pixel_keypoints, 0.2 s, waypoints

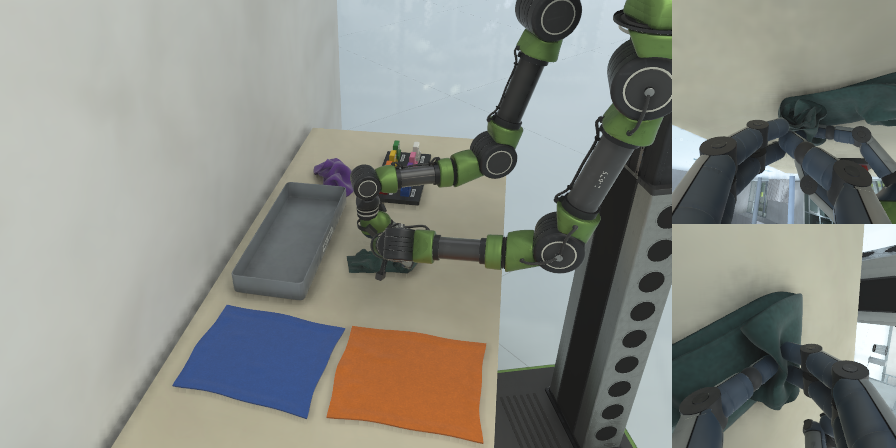R 185 76 1752, 70 67 24, 67 -50 -55, 2, tips 0 -14 145, 12 5 147, -12 6 148. L 180 94 1678, 41 30 86, -82 -29 49, 0, tips 0 4 146, 12 -4 147, -12 -5 147. Base. Camera 1080, -4 -83 -55

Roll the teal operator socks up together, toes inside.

R534498502563541500566538503t500514495i500488494m500487494 L550533501562550501569553501t500500499i500502499m500502499 B500500500
